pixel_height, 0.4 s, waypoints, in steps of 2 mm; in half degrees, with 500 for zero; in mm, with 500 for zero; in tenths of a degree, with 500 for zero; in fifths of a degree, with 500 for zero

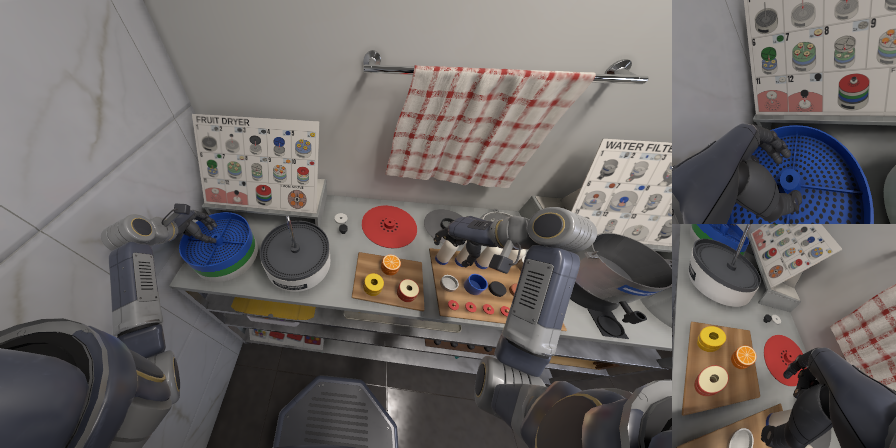R 301 507 330, 4 100 6, -63 -2 78, 46, tips 15 5 125, 15 88 125, 6 43 74, -10 40 66, -22 40 59. L -391 574 443, 39 91 15, 37 0 -93, 44, tips 15 -18 124, 23 -76 125, 6 -77 125, -10 -40 66, -22 -39 59. Base. Head 5 50. Camera 1500, 0 77 64, 100 0 0

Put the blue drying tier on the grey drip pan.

R450251496500500500499t500500499i500500500m500500500r500500500l500500500 L214237448500500500501t499500500i500500500m500500500r500500500l500500500 E501499
